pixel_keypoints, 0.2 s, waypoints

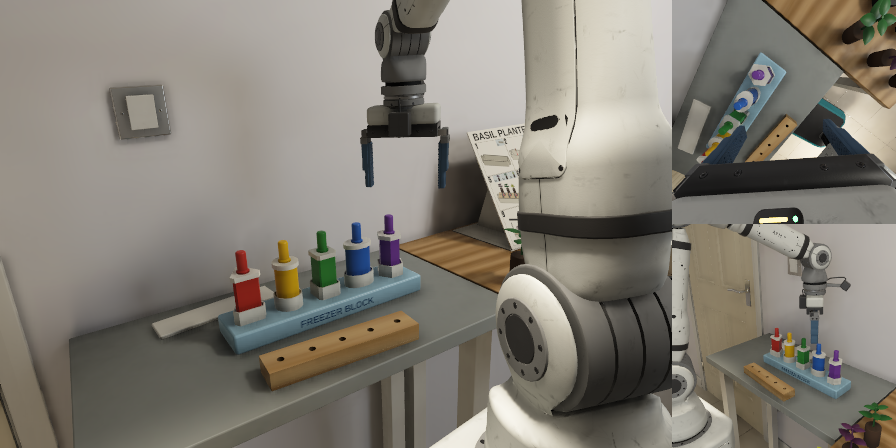R 115 -74 753, 6 95 32, 95 4 -32, 110. Base. Camera 409, -6 -95 -31

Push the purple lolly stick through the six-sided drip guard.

done
